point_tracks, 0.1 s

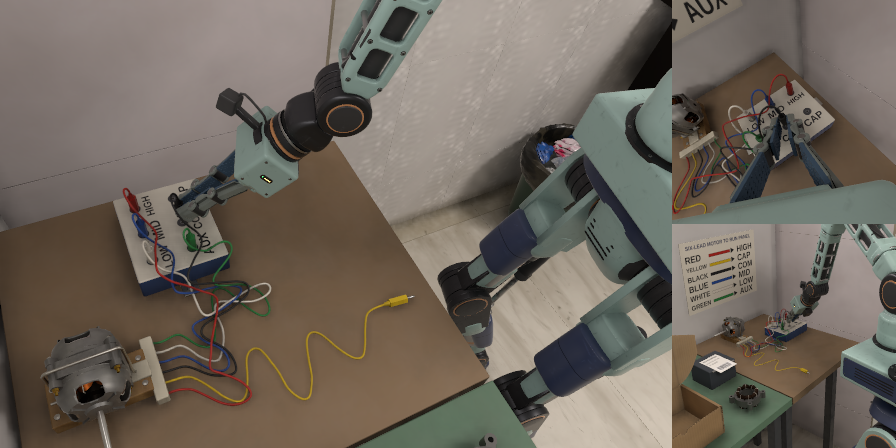R -208 -29 781, -77 43 47, -7 -79 60, 12. Base. Camera 705, 10 -60 -79
0: (248.6, 162.8, 0.724)
1: (189.8, 211.3, 0.771)
2: (191.8, 194.1, 0.791)
base: (0.000, 0.000, 0.000)

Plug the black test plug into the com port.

0: (248.8, 166.4, 0.730)
1: (190.7, 211.0, 0.781)
2: (192.0, 200.4, 0.793)
